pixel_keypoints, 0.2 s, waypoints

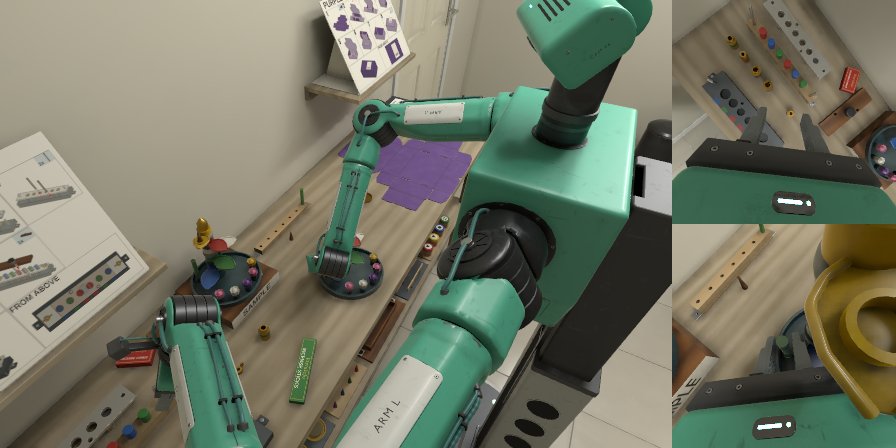R -36 106 1239, -14 5 99, 98 -14 14, 24. L -306 293 748, -42 72 55, -19 -67 72, 51. Base. Camera 975, 0 -74 -67

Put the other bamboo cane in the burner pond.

R492554499480554499494550499 L343688499 B500500500
